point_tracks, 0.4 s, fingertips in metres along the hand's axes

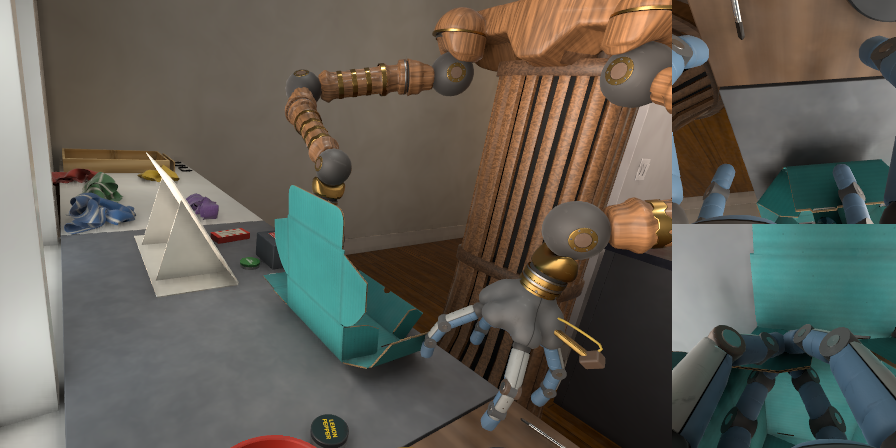R -75 139 922, -24 95 20, 95 27 -14, 0, tips 0 -9 176, 10 -1 177, -2 11 178, -11 1 177. L 250 252 654, -30 86 41, -24 35 -91, 175, tips 0 97 179, 98 0 179, 0 -97 179, -97 0 179. Base. Camera 1323, 11 -95 -29
0: (315.6, 234.0, 0.898)
1: (299.9, 280.0, 0.923)
2: (307.9, 282.5, 0.921)
3 thumb: (0.000, -0.009, 0.176)
4 index: (0.010, -0.001, 0.177)
5 middle: (-0.002, 0.011, 0.178)
6 ring: (-0.011, 0.001, 0.177)
10: (517.0, 317.6, 0.605)
11: (489.6, 417.8, 0.565)
12: (476.5, 336.1, 0.742)
13 thumb: (0.000, 0.097, 0.179)
14 index: (0.098, 0.000, 0.179)
15 middle: (0.000, -0.097, 0.179)
16 ring: (-0.097, 0.000, 0.179)
base: (0.000, 0.000, 0.000)

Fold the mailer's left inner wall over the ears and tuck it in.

0: (315.0, 238.1, 0.900)
1: (300.1, 283.9, 0.927)
2: (308.0, 286.2, 0.924)
3 thumb: (0.000, 0.013, 0.160)
4 index: (-0.025, 0.000, 0.149)
5 middle: (0.000, -0.026, 0.149)
6 ring: (0.025, 0.000, 0.149)
10: (506.9, 298.2, 0.647)
11: (465.4, 380.5, 0.596)
12: (459.4, 320.6, 0.779)
14 index: (0.098, 0.000, 0.178)
15 middle: (0.000, -0.098, 0.179)
16 ring: (-0.097, 0.000, 0.178)
